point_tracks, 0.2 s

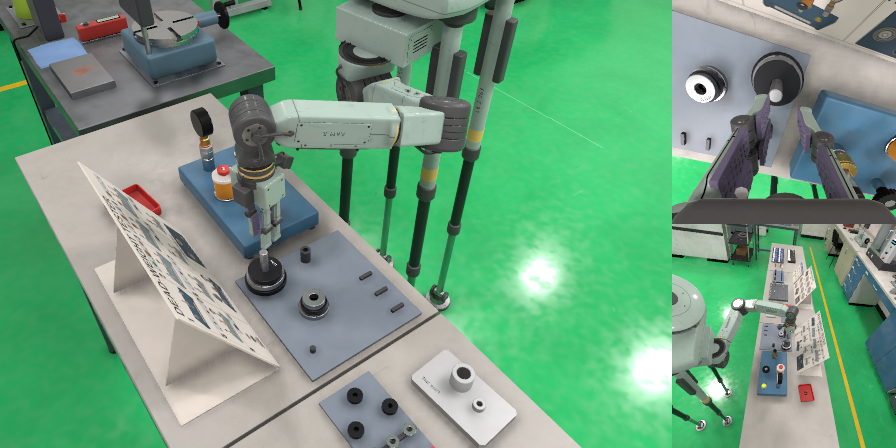R -139 14 1095, -2 71 70, -79 -44 42, 27. Base. Camera 908, 2 -72 -70
0: (256.8, 181.8, 1.010)
1: (270.7, 235.8, 1.084)
2: (252.2, 224.6, 1.105)
base: (0.000, 0.000, 0.000)

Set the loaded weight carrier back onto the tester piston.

0: (256.9, 193.0, 1.011)
1: (271.0, 246.4, 1.085)
2: (251.9, 235.6, 1.104)
